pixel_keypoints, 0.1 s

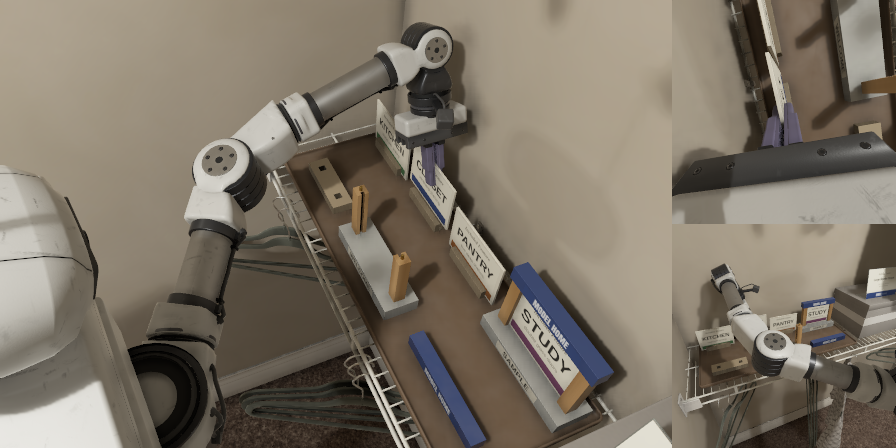R 170 -82 980, 14 86 48, -93 28 -25, 3. Base. Camera 1833, 0 -65 -76

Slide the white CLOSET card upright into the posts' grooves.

R587313470596413471586417472 B500500500
